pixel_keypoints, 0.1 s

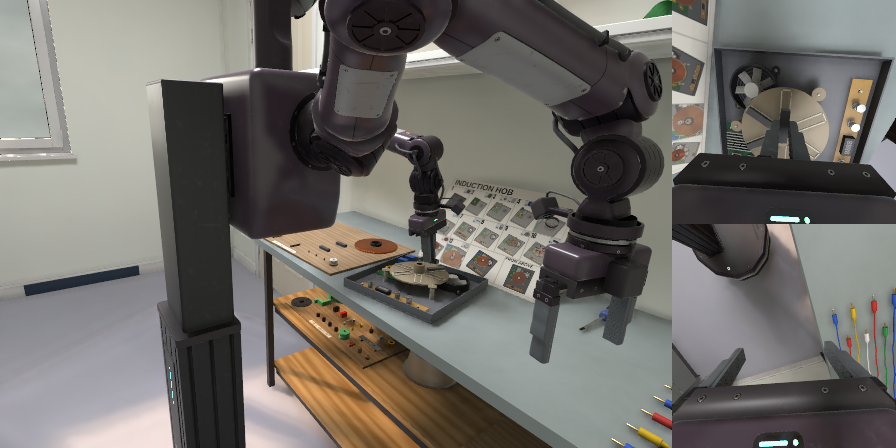R 291 140 466, -2 96 27, 94 -7 33, 110. L 252 87 1051, 12 95 30, -71 29 -64, 12. Base. Camera 466, 2 -96 -27

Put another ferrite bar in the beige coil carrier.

R760531501699687501778659500 L597493493596558496601554492 B500500500
